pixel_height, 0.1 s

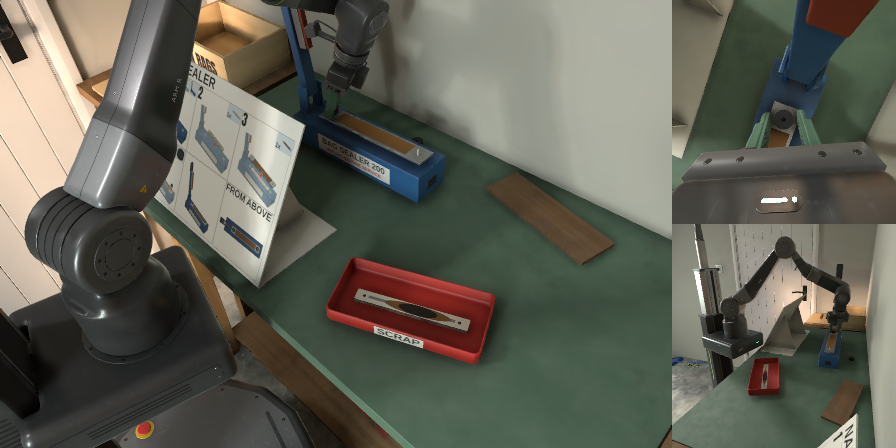R -54 635 987, -33 94 11, 33 0 95, 37. Base. Camera 736, -5 71 70, 100 7 0

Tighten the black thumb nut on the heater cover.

R332105101500505500484 B500500500
